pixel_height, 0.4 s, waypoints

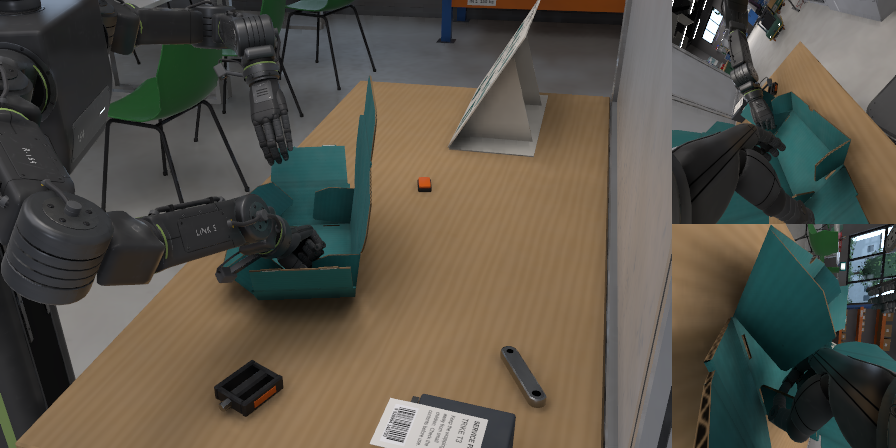R -49 627 971, 66 75 -6, -3 10 99, 0, tips 17 31 91, 16 42 91, 6 38 51, -9 36 47, -18 35 42. L -131 506 1220, 22 97 9, -2 -9 100, 73, tips 13 4 105, 17 -82 106, 3 -82 105, -10 -83 102, -23 -82 89. Base. Camera 664, -2 48 88, 100 4 0

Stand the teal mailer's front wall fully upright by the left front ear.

R320279034500501501500t503519487i503486489m500500501r500500500l501499501 L273146158500500500497t500501500i499498500m500512497r500508499l500502501 B500500500
